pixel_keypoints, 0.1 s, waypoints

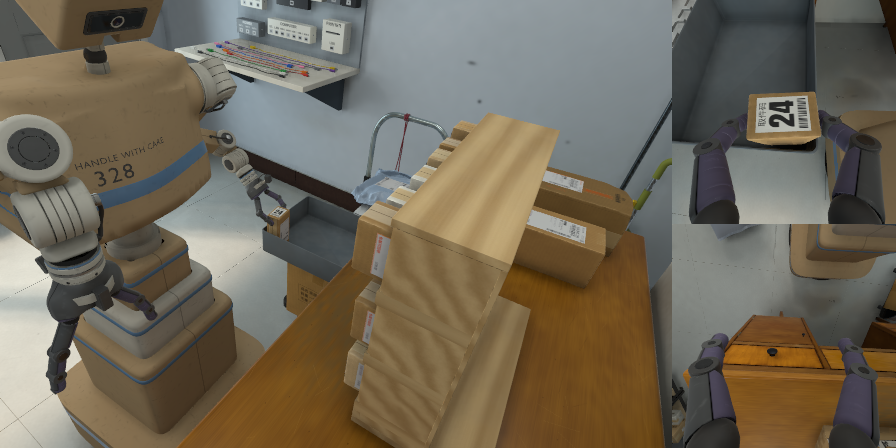R -334 177 582, -9 81 58, 50 -47 73, 126, tips 0 -74 146, 0 74 147. L -206 -29 1397, 57 79 20, -43 50 -75, 70, tips 0 43 146, 0 -44 147. Base. Camera 915, 8 -81 -58

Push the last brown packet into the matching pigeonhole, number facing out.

R252589501t500500500i500500500 L420443498435492502446477493t500475495i500537491 B501500500
